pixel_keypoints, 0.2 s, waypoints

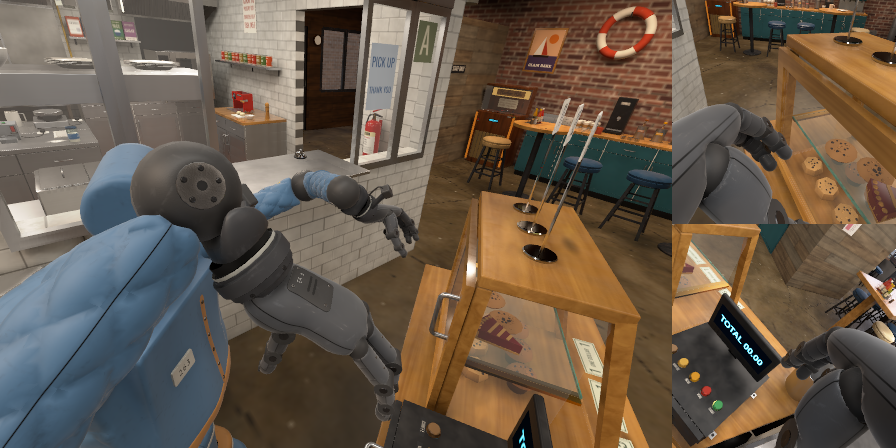R -12 150 331, -6 88 47, 99 10 -5, 96, tips 17 -13 122, 29 106 123, 6 107 125, -18 107 121. L 174 48 784, 52 85 13, -45 40 -80, 60, tips 16 -9 123, 27 -85 125, 6 -85 125, -13 -40 67. Camera 620, 6 -88 -47

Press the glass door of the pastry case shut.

done
